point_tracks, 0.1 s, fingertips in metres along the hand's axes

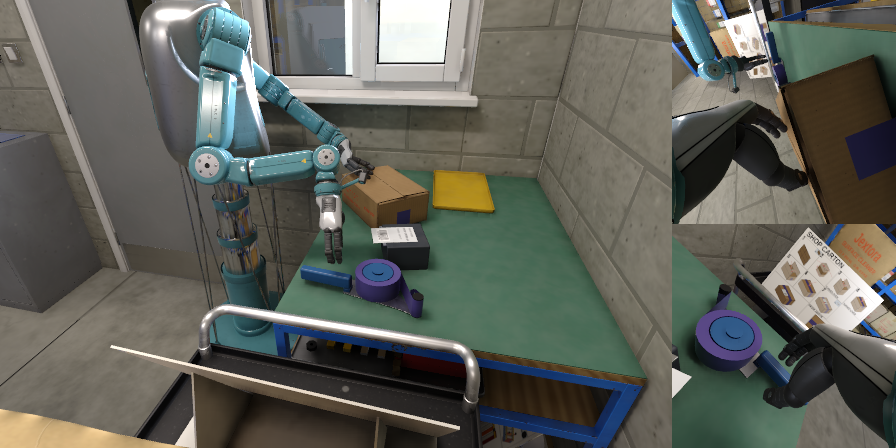R 5 66 903, 13 87 47, -12 49 -87, 50, tips 15 14 124, 22 79 125, 4 79 126. L 115 -182 1270, 88 48 2, 21 -43 88, 69, tips 14 -5 124, 21 -89 126, 4 -89 125. Base. Camera 1409, -3 -87 -49
0: (330.5, 206.4, 0.846)
1: (338.9, 242.5, 0.933)
2: (335.5, 258.2, 0.873)
3 thumb: (0.015, 0.014, 0.124)
4 index: (0.022, 0.079, 0.125)
5 middle: (0.004, 0.079, 0.126)
10: (337.8, 153.4, 1.268)
11: (370.1, 166.3, 1.309)
12: (366.7, 174.2, 1.231)
13 thumb: (0.014, -0.005, 0.124)
14 index: (0.021, -0.089, 0.126)
15 middle: (0.004, -0.089, 0.125)
base: (0.000, 0.000, 0.000)

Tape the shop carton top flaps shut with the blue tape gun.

0: (328.0, 214.2, 0.831)
1: (337.4, 250.5, 0.917)
2: (329.4, 266.8, 0.859)
4 index: (0.021, 0.079, 0.125)
5 middle: (0.004, 0.079, 0.125)
10: (337.8, 154.2, 1.268)
11: (369.9, 167.1, 1.311)
12: (366.5, 175.1, 1.231)
13 thumb: (0.018, -0.003, 0.124)
14 index: (0.023, -0.090, 0.126)
